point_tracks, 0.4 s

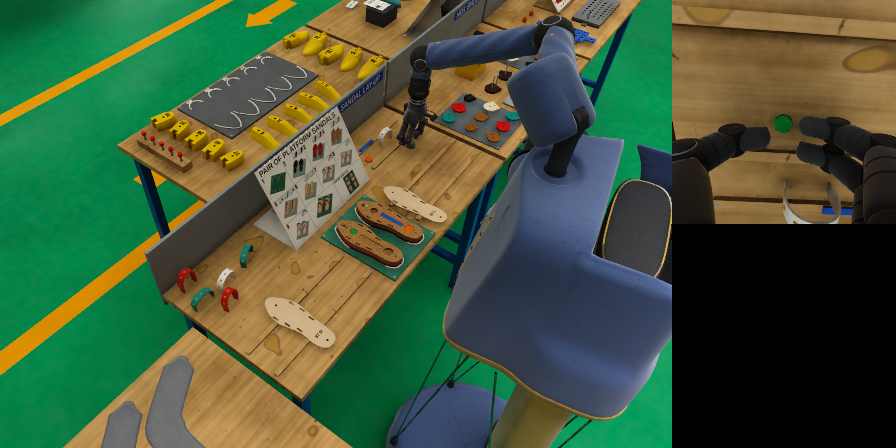R 295 -321 2241, 0 67 74, -61 59 -54, 27, tips 0 -25 159, 15 24 161, -15 24 160. Base. Camera 1484, 0 -67 -74
0: (414.6, 114.5, 2.152)
1: (414.6, 136.7, 2.254)
2: (408.1, 142.9, 2.229)
3: (0.000, -0.025, 0.159)
4: (0.015, 0.024, 0.161)
5: (-0.015, 0.024, 0.160)
base: (0.000, 0.000, 0.000)

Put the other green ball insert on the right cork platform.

0: (414.8, 116.1, 2.157)
1: (414.8, 138.1, 2.258)
2: (408.3, 144.3, 2.233)
4: (0.015, 0.023, 0.160)
